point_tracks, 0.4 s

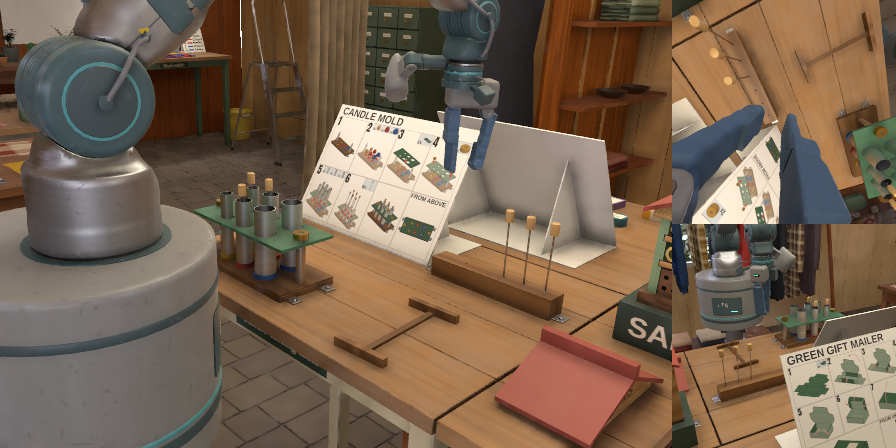R 208 -105 1146, -4 94 33, -100 -2 -7, 26. Base. Camera 522, 3 -94 -33
0: (460.2, 94.3, 1.107)
1: (466.2, 163.4, 1.148)
2: (440.4, 162.8, 1.145)
base: (0.000, 0.000, 0.000)

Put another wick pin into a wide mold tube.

0: (507.7, 114.8, 1.105)
1: (512.6, 183.2, 1.145)
2: (486.8, 182.9, 1.142)
